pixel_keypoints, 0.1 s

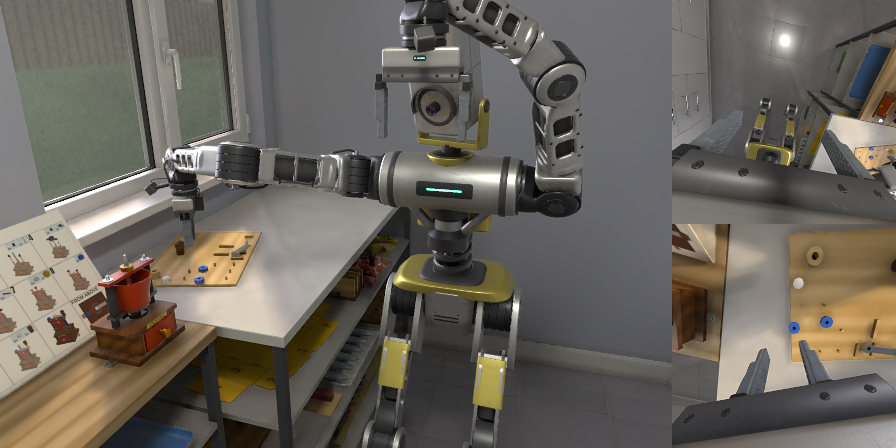R -375 38 1371, 2 95 33, -14 -32 94, 42. L 129 -140 807, 3 94 33, -93 -10 35, 110. Base. Camera 624, -3 -94 -33

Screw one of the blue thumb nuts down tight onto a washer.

R354474522359547522359533521 L586236500 B500500500
